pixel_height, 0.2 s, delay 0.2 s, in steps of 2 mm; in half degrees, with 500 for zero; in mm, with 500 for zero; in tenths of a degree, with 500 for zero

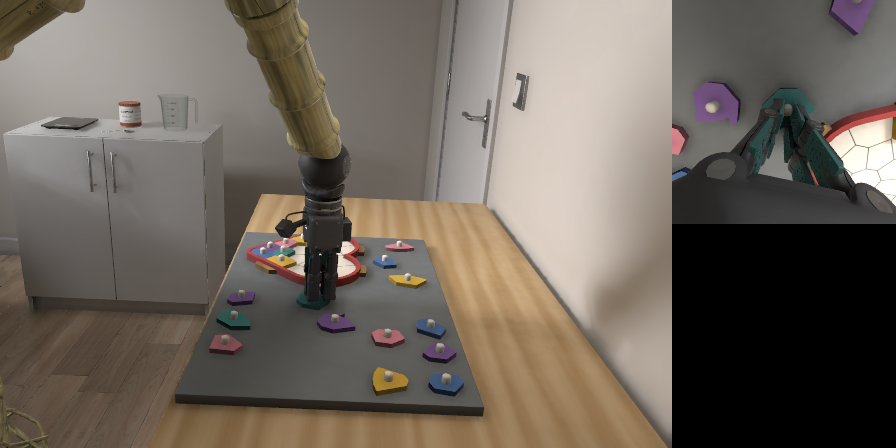R -8 466 979, 0 100 0, -23 0 97, 12. Base. Camera 1310, 1 33 94, 100 -4 0

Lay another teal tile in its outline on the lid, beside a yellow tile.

R319286424500500500488 B500500500
